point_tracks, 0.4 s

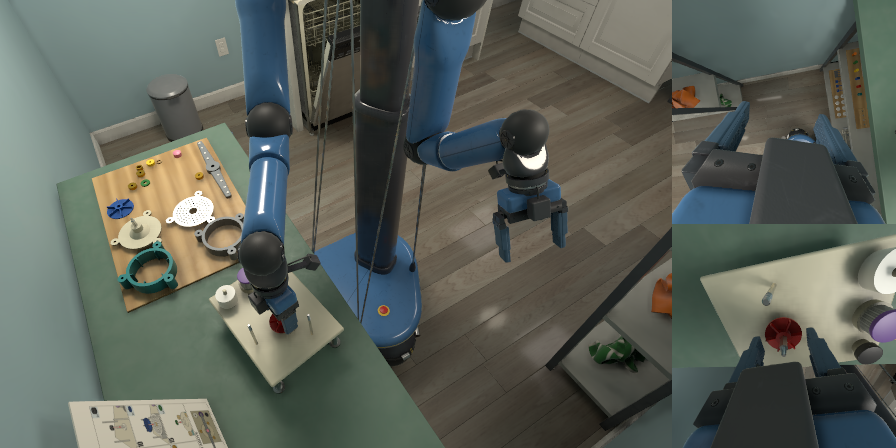R -116 190 892, 4 63 78, -64 -58 50, 62. L 369 43 802, 25 87 42, -96 26 2, 94. Base. Camera 930, -4 -63 -78
0: (270.4, 284.1, 0.799)
1: (291.1, 327.4, 0.871)
2: (268.6, 300.6, 0.913)
10: (526.8, 187.7, 0.752)
11: (501.3, 253.4, 0.804)
12: (560.2, 237.6, 0.801)
base: (0.000, 0.000, 0.000)

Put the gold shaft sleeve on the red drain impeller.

0: (250.1, 254.2, 0.793)
1: (271.0, 300.5, 0.866)
2: (252.1, 274.2, 0.907)
10: (526.7, 187.5, 0.753)
11: (501.2, 253.2, 0.804)
12: (560.1, 237.4, 0.801)
